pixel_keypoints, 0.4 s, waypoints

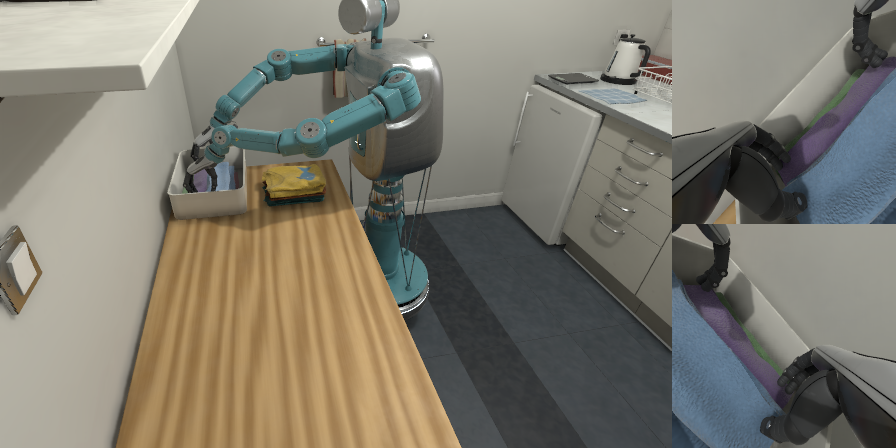R -488 -239 1593, 0 82 57, -93 21 -30, 44, tips 15 17 124, 21 76 125, 4 76 125. L -448 -115 1410, 0 83 56, 100 -6 7, 44, tips 15 -17 124, 21 -76 125, 4 -76 125. Base. Camera 772, 0 -83 -56

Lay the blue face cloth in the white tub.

R366359498378403497364406498t500501500i500499501m500499500 L360398497374447497358447496t500499500i500501500m500500500
